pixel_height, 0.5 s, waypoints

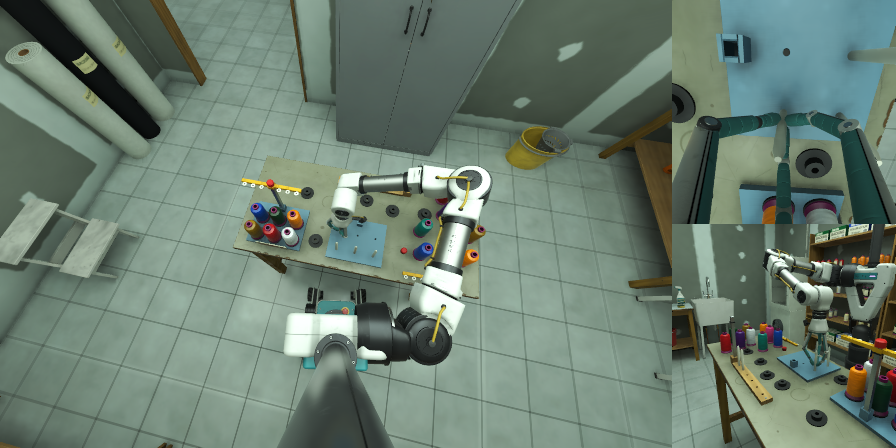R 15 985 353, -3 100 4, -63 1 -78, 6, tips 0 -11 198, 6 4 198, -8 4 198. Base. Camera 1037, 0 93 36, 100 0 0

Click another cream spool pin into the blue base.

R339229053500500500497t500500500i500500500m499500501 B500500500
